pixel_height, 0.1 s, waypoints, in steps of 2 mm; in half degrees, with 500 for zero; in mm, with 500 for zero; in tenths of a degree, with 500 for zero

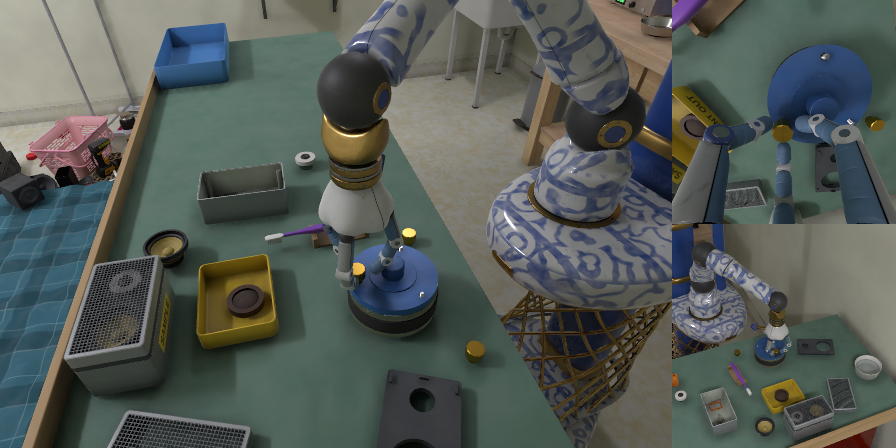R 10 439 420, 0 100 -1, 65 -1 -76, 31, tips 0 -23 147, 20 12 147, -20 11 146. Base. Camera 1413, -3 65 76, 100 4 0

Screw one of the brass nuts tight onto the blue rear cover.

R356267487499442501499i500500500m500500500 B499500500
